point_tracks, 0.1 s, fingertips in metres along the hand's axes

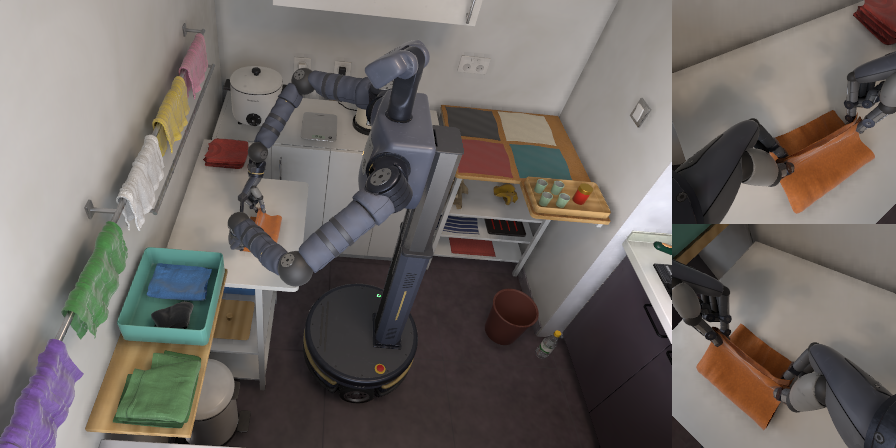R -283 -49 1821, 47 82 31, -88 43 19, 0, tips 15 38 125, 17 52 126, 6 45 63, -10 43 56, -22 42 51. L -297 54 1723, 49 28 83, 87 -14 -47, 0, tips 15 -40 125, 16 -53 126, 6 -45 63, -10 -43 56, -22 -42 51. Base. Camera 1370, 9 -68 -73
0: (242.8, 182.9, 1.783)
1: (262.0, 208.9, 1.819)
2: (257.5, 211.2, 1.823)
3 thumb: (0.015, 0.038, 0.125)
4 index: (0.017, 0.052, 0.126)
5 middle: (0.006, 0.045, 0.063)
6 ring: (-0.010, 0.043, 0.056)
7 little: (-0.022, 0.042, 0.051)
10: (229.0, 229.0, 1.624)
11: (253.8, 237.8, 1.719)
12: (249.3, 238.5, 1.728)
13 thumb: (0.015, -0.040, 0.125)
14 index: (0.016, -0.053, 0.126)
15 middle: (0.006, -0.045, 0.063)
16 ring: (-0.010, -0.043, 0.056)
17 little: (-0.022, -0.042, 0.051)
base: (0.000, 0.000, 0.000)

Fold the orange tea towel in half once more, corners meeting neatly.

0: (243.9, 182.5, 1.781)
1: (262.8, 208.7, 1.818)
2: (258.2, 210.9, 1.821)
3 thumb: (0.018, 0.063, 0.115)
4 index: (0.021, 0.029, 0.115)
5 middle: (0.006, 0.044, 0.063)
7 little: (-0.021, 0.042, 0.051)
10: (230.1, 228.6, 1.623)
11: (254.6, 237.6, 1.718)
12: (250.1, 238.3, 1.727)
13 thumb: (0.018, -0.064, 0.115)
14 index: (0.021, -0.029, 0.115)
17 little: (-0.021, -0.041, 0.051)
